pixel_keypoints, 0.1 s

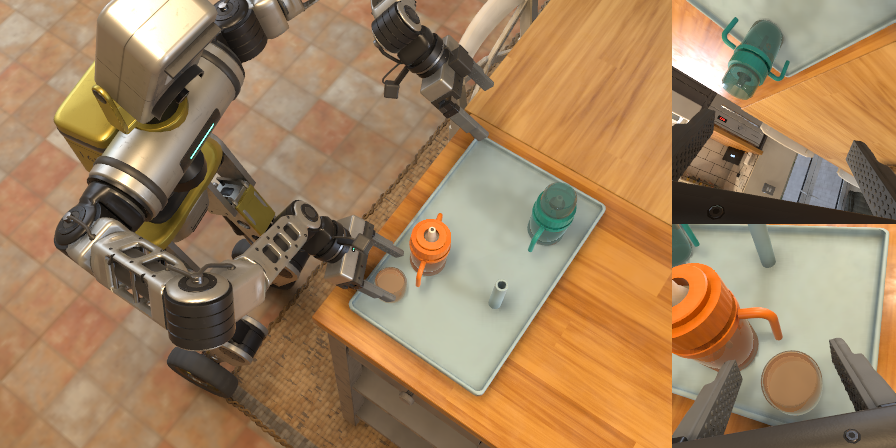R 95 87 1354, 76 41 50, -20 89 -42, 74. L 243 -194 1302, 72 52 45, 19 -78 59, 110. Base. Camera 1334, -5 -43 -90

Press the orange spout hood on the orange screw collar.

R502543520558546518549618519 L597259500 B500500500
